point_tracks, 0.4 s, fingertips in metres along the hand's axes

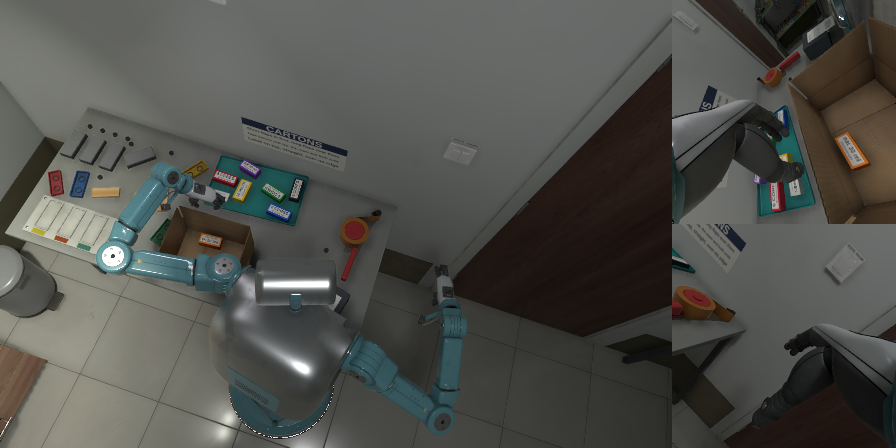R 335 206 1656, -4 7 100, 13 -99 7, 96, tips 15 -12 123, 21 106 124, 4 106 126. L -439 -63 1676, -17 33 93, -98 -4 -17, 47, tips 16 -17 124, 21 -77 125, 4 -80 125. Base. Camera 1758, 8 -40 -91
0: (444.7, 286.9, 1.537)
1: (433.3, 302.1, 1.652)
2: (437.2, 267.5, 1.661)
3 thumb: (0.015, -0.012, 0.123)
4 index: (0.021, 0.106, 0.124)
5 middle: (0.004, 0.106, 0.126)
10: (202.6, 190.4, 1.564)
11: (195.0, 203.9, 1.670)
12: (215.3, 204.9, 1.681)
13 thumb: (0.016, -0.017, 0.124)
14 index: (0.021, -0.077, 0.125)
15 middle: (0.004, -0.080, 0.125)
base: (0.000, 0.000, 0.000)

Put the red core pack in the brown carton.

0: (444.7, 286.9, 1.536)
1: (433.3, 302.1, 1.652)
2: (437.2, 267.5, 1.660)
3 thumb: (0.015, -0.013, 0.124)
4 index: (0.021, 0.105, 0.124)
5 middle: (0.004, 0.106, 0.125)
10: (206.6, 173.3, 1.610)
11: (199.1, 193.4, 1.708)
12: (220.0, 188.6, 1.727)
13 thumb: (0.015, -0.013, 0.124)
14 index: (0.021, -0.080, 0.125)
15 middle: (0.004, -0.081, 0.125)
